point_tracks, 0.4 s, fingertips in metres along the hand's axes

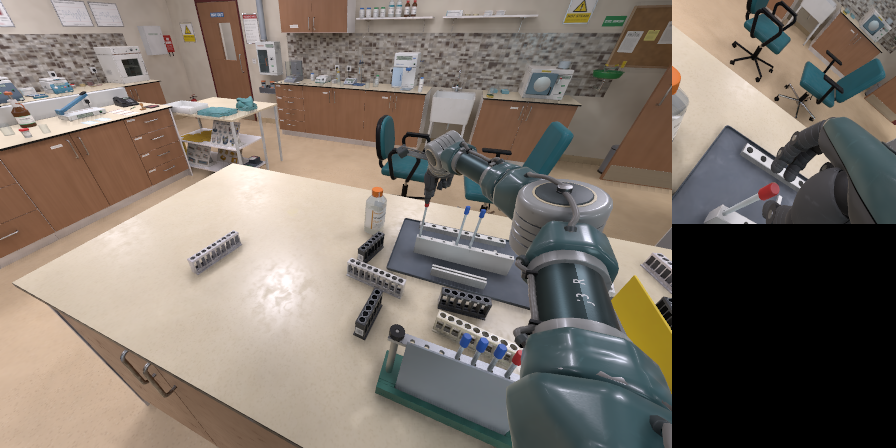R 287 -88 837, 2 77 63, 39 -59 71, 26, tips 15 26 125, 24 67 126, 6 67 125, -10 40 66, -21 39 59. Base. Head -29 35. Camera 654, 0 -81 -58
0: (436.0, 159.0, 0.762)
1: (426.5, 198.6, 0.821)
2: (428.7, 191.0, 0.854)
3 thumb: (0.015, 0.026, 0.125)
4 index: (0.024, 0.067, 0.126)
5 middle: (0.006, 0.067, 0.125)
6 ring: (-0.010, 0.040, 0.066)
7 little: (-0.021, 0.039, 0.059)
base: (0.000, 0.000, 0.000)
head: (-0.499, 0.619)

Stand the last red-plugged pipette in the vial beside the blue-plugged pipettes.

0: (433.7, 166.5, 0.776)
1: (424.6, 204.9, 0.835)
2: (426.8, 197.1, 0.868)
head: (-0.497, 0.617)
